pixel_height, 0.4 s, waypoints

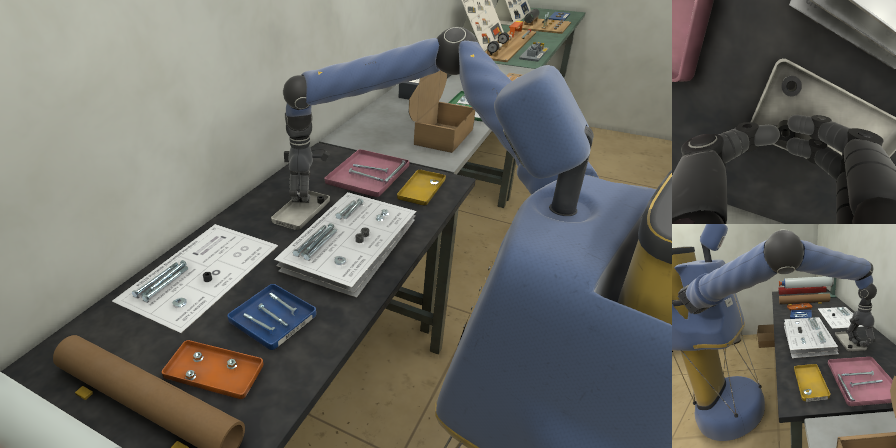R -123 863 1464, -1 100 0, -11 0 -99, 9, tips 0 -17 160, 15 14 162, -15 15 162. Base. Camera 881, -1 55 83, 100 2 0

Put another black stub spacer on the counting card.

R302196017500500500491t500504496i500496497m500496497 B500500500
